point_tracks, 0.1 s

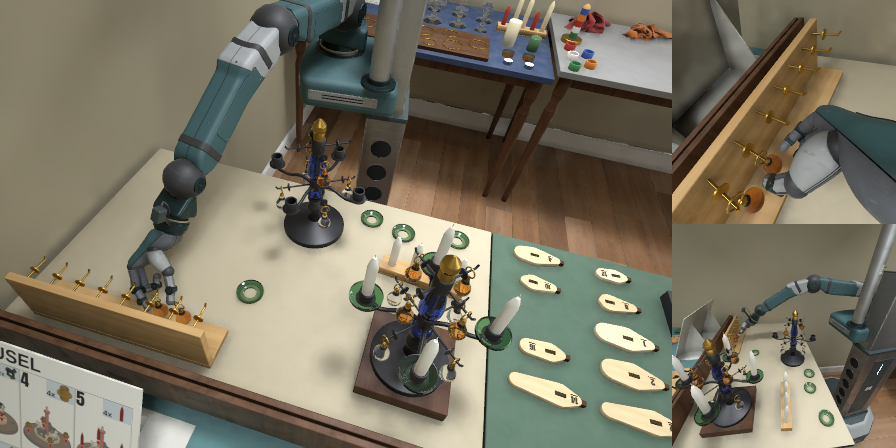R -337 146 798, 26 97 -2, -92 25 29, 23, tips 15 20 124, 15 73 125, 6 43 74. Base. Camera 785, 8 -67 -73
0: (140.9, 238.8, 0.800)
1: (166.1, 297.9, 0.792)
2: (147.9, 302.4, 0.804)
3: (0.015, 0.020, 0.124)
4: (0.015, 0.073, 0.125)
5: (0.006, 0.043, 0.074)
base: (0.000, 0.000, 0.000)

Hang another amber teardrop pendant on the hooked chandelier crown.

0: (142.3, 244.9, 0.800)
1: (167.7, 303.9, 0.792)
2: (149.4, 308.5, 0.804)
4: (0.015, 0.074, 0.125)
